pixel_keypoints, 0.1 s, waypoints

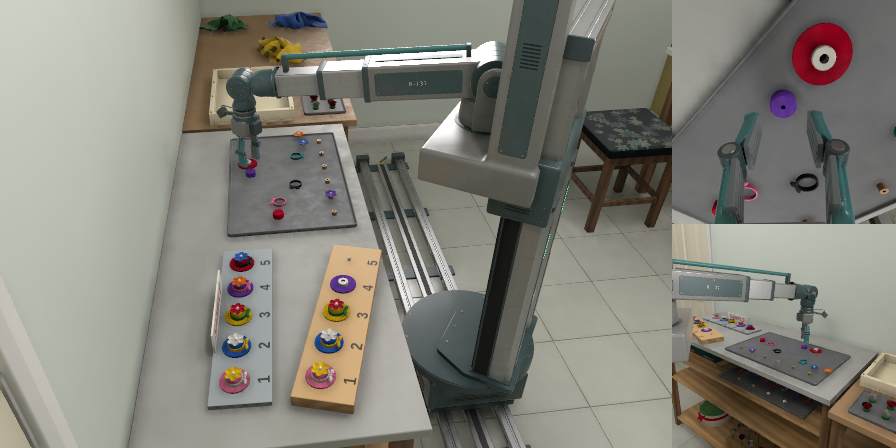R -253 -193 1741, 0 80 59, 57 -49 66, 42. Base. Camera 944, 0 -80 -59

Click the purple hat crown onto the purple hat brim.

R410362512407423512421410512 B500500500
